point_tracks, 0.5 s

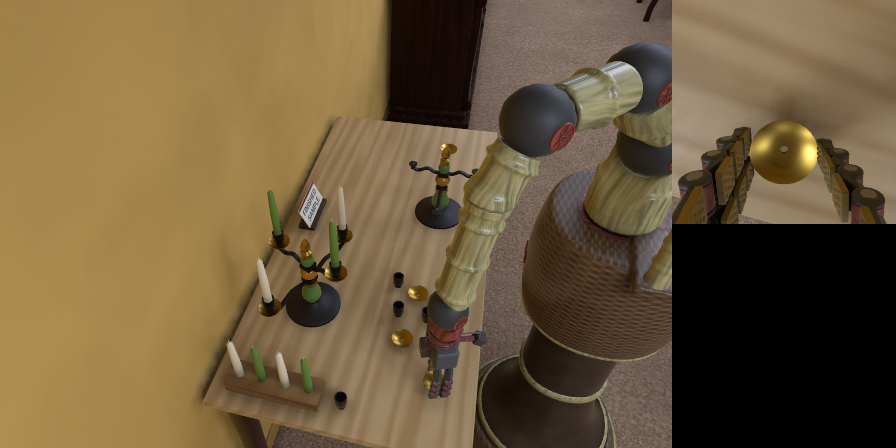R 236 368 1213, 5 71 70, -8 -69 71, 53. Base. Camera 1177, -5 -71 -70
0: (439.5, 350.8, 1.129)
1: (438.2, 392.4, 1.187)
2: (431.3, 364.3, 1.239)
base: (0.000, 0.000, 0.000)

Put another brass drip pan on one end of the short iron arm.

0: (447.1, 296.2, 1.181)
1: (443.7, 337.9, 1.240)
2: (440.7, 314.7, 1.289)
